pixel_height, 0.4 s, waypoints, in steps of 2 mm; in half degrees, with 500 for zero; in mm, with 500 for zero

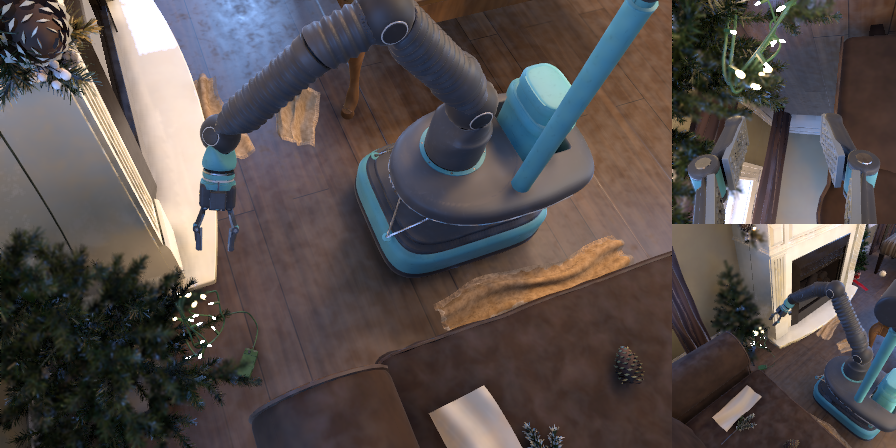R -203 1052 497, -8 73 -68, 98 18 8, 53. Camera 1532, 4 89 46, 100 -5 0

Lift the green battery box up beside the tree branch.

R226235241501500499513
